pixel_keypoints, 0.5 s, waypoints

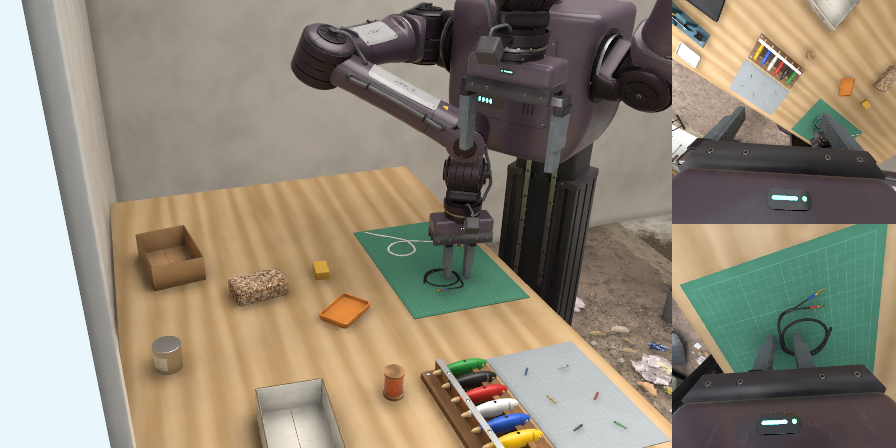R 232 92 1375, 0 89 45, -99 6 -10, 26. L 218 -94 911, 1 89 46, -76 -29 58, 110. Base. Camera 725, -1 -89 -46

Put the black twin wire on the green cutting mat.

R627442479644526481599530478 L680249500626372500717407500 B500500500
